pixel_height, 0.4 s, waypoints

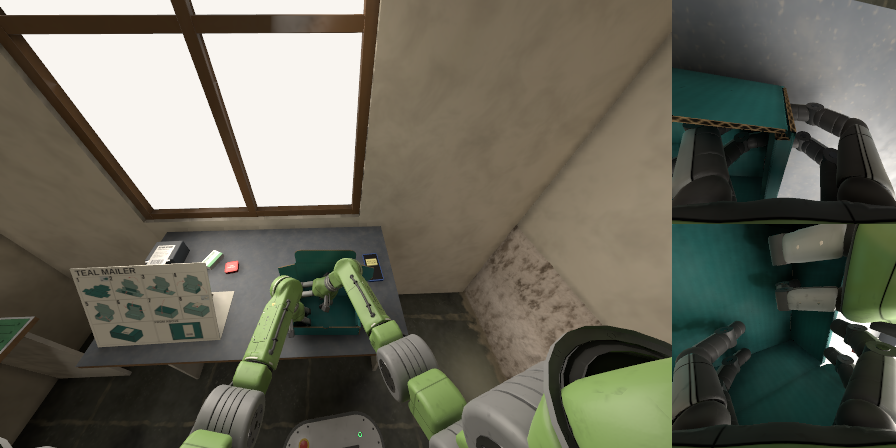R -99 812 410, -55 83 5, -84 -55 -3, 94, tips 18 -51 147, 18 59 145, -18 57 145, -18 -51 147. L -160 860 334, -5 100 0, -99 -5 -16, 7, tips 18 5 126, 18 -17 128, -18 -23 129, -18 -1 129. Base. Camera 865, 0 70 71, 100 0 0

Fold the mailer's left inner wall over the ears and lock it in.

R311301035499500497488t500500500i500482503m500487502r500499500 L293324000499499500493t500496498i500514492m500519490r500483487 B500500500
